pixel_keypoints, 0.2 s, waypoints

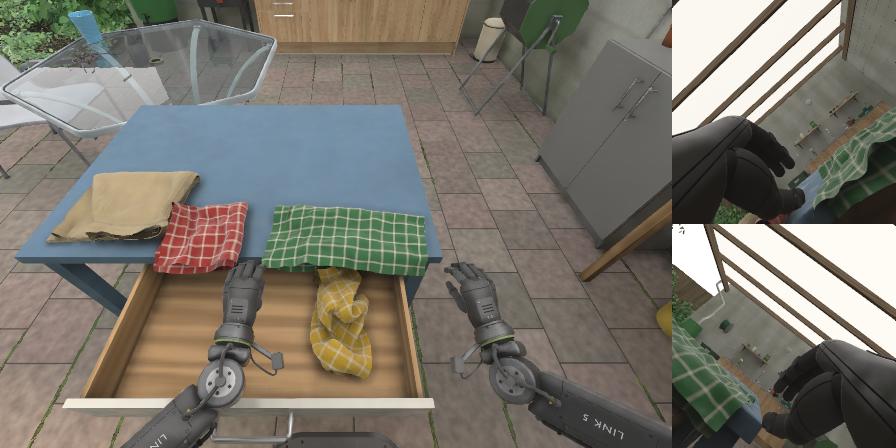R 237 112 611, -18 -29 94, -12 -94 -31, 21, tips 13 23 104, 17 56 105, 3 56 105, -10 56 103, -23 58 92. L -153 107 600, 5 -31 95, -3 95 31, 20, tips 12 -23 104, 18 -56 105, 3 -56 105, -10 -56 102, -23 -58 91. Base. Head 0 50. Camera 1363, 0 -64 -77

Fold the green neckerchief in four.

R645629499607595501607565497i500501500m500500500r500500500l500500500 L403628500425587498424565502t500500500i500500499m500500500r500500500l500500500 B501492500 E499500
